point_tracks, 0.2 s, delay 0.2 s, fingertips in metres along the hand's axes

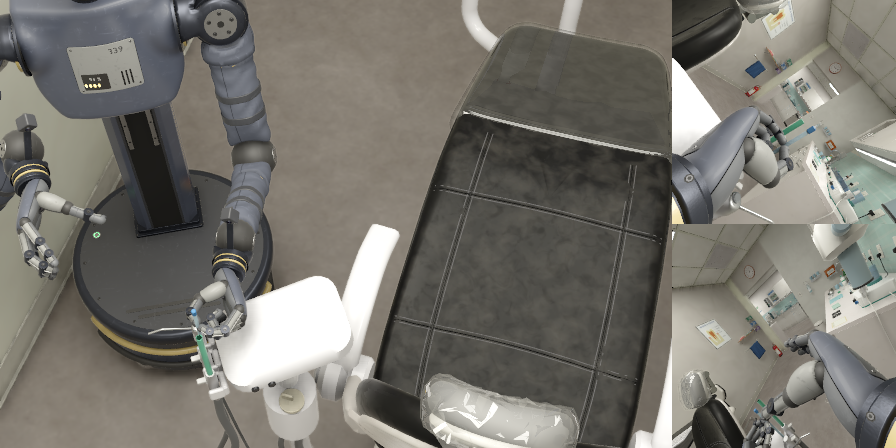R -414 26 1599, 85 50 -16, -47 60 -64, 96, tips 15 -12 123, 21 106 124, 4 106 125, -13 107 122, -28 104 102. L -236 178 1683, -67 55 -50, -74 -53 42, 0, tips 18 -37 106, 19 -54 108, 6 -45 63, -10 -43 56, -22 -42 51. Camera 2520, -3 -55 -84
0: (14.0, 201.9, 1.618)
1: (97.3, 217.7, 1.637)
2: (50.5, 262.4, 1.562)
3 thumb: (0.015, -0.012, 0.123)
4 index: (0.021, 0.106, 0.124)
5 middle: (0.004, 0.106, 0.125)
6 ring: (-0.013, 0.107, 0.122)
7 little: (-0.028, 0.104, 0.102)
10: (245.3, 288.1, 1.744)
11: (189.9, 326.2, 1.688)
12: (198.0, 333.1, 1.679)
13 thumb: (0.018, -0.037, 0.106)
14 index: (0.019, -0.054, 0.108)
15 middle: (0.006, -0.045, 0.063)
16 ring: (-0.010, -0.043, 0.056)
17 little: (-0.022, -0.042, 0.051)

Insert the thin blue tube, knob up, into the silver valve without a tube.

10: (245.0, 289.3, 1.749)
11: (189.8, 327.6, 1.693)
12: (197.9, 334.4, 1.685)
13 thumb: (0.021, -0.057, 0.095)
14 index: (0.025, -0.032, 0.088)
16 ring: (-0.011, -0.043, 0.056)
17 little: (-0.021, -0.042, 0.051)
